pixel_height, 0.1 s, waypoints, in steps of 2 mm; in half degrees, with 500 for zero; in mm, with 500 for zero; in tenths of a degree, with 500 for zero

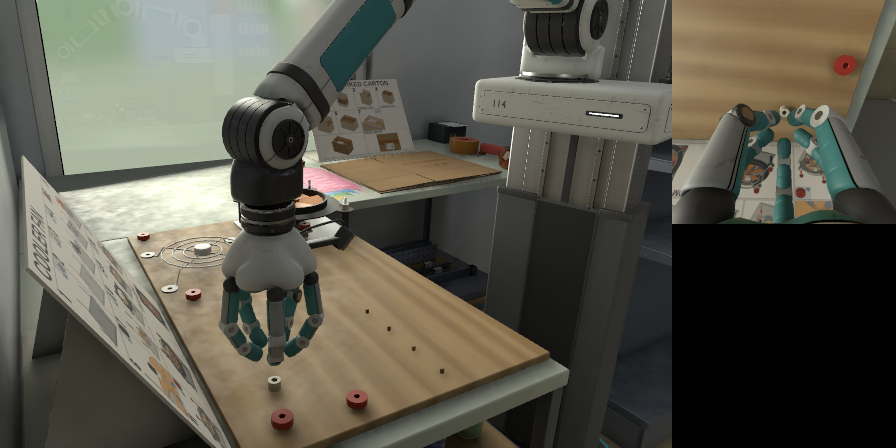R -72 348 554, 0 100 0, -39 0 -92, 26, tips 0 -21 146, 20 -7 146, 12 17 146, -12 17 146, -20 -7 146. Base. Camera 1243, 0 33 94, 100 -1 0

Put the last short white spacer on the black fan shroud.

R272361435499502500499t500500500i500500500m500500500r500500500l499500500 B500500500
